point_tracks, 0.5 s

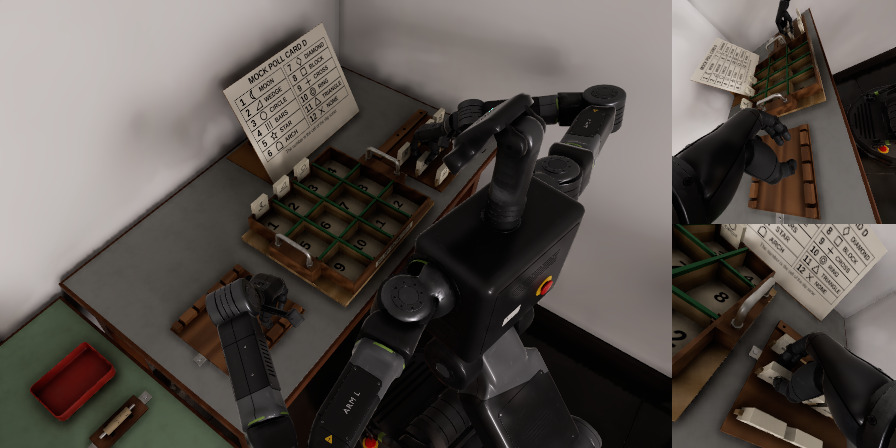R 251 -187 1579, -1 64 77, -80 -47 38, 10, tips 15 34 124, 24 59 125, 7 59 125, -10 40 62, -21 39 56. L -129 183 1126, -1 64 77, -28 74 -61, 30, tips 15 -25 124, 24 -70 125, 7 -69 125, -10 -41 66, -22 -39 60. Base. Camera 1150, 1 -64 -77
0: (428.2, 125.3, 1.487)
1: (426.9, 159.9, 1.573)
2: (417.8, 155.5, 1.585)
3: (0.015, 0.034, 0.124)
4: (0.024, 0.059, 0.125)
5: (0.007, 0.059, 0.125)
6: (-0.010, 0.040, 0.062)
7: (-0.021, 0.039, 0.056)
10: (266.9, 279.9, 1.033)
11: (267.7, 322.9, 1.111)
12: (276.2, 302.4, 1.141)
13: (0.015, -0.025, 0.124)
14: (0.024, -0.070, 0.125)
15: (0.007, -0.069, 0.125)
16: (-0.010, -0.041, 0.066)
17: (-0.022, -0.039, 0.060)
base: (0.000, 0.000, 0.000)

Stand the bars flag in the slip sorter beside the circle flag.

0: (429.2, 119.7, 1.473)
1: (426.3, 154.2, 1.561)
2: (420.2, 151.3, 1.569)
3: (0.016, 0.045, 0.121)
4: (0.023, 0.052, 0.123)
5: (0.006, 0.053, 0.123)
6: (-0.010, 0.041, 0.057)
7: (-0.021, 0.040, 0.052)
10: (266.8, 279.9, 1.033)
11: (267.8, 322.9, 1.111)
12: (276.2, 302.3, 1.141)
13: (0.015, -0.024, 0.124)
15: (0.006, -0.069, 0.125)
16: (-0.010, -0.040, 0.065)
17: (-0.021, -0.039, 0.060)
